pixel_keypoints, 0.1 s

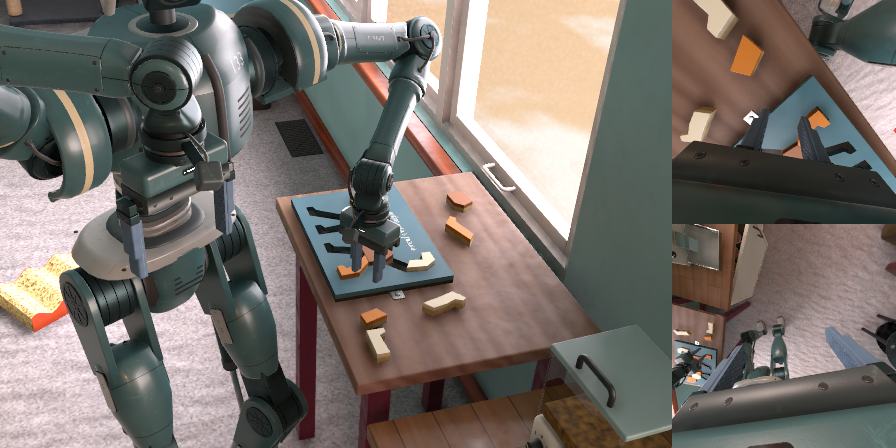R -174 22 980, -3 83 56, -69 39 -61, 110. L 60 89 1664, -2 82 57, -76 -38 52, 41. Base. Camera 1070, 3 -83 -56

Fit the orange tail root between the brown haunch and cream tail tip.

R339390500 L539519474525584477545609472 B500500500
